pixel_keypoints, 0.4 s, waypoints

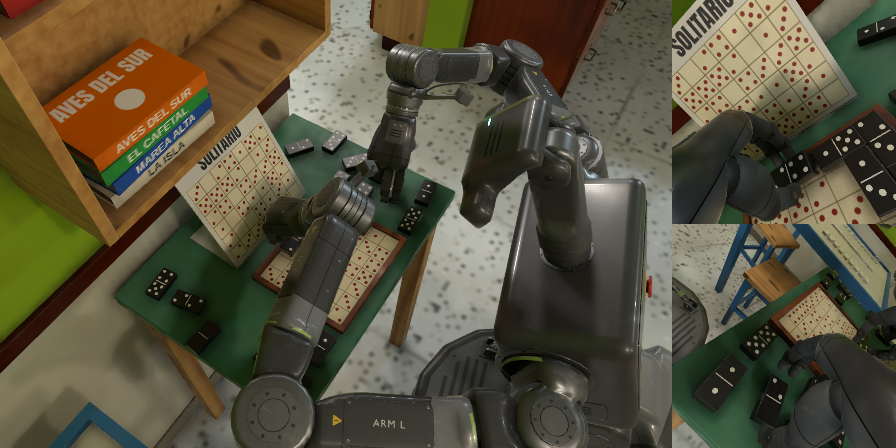R 116 -82 1077, 0 56 83, -31 79 -53, 64, tips 15 7 124, 24 86 126, 6 86 125, -10 41 66, -21 39 59. L -75 24 996, -3 54 84, 84 47 -27, 23, tips 14 -28 124, 24 -66 125, 6 -66 125, -11 -43 56, -22 -42 51. Base. Camera 877, 0 -56 -83

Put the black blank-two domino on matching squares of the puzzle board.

R563381511562420508553464512t500500500i500500500m500500500r500500500l501500500 L456464512465527513452516509t503486497i499505499m500507497r500500500l500500500 B500500500
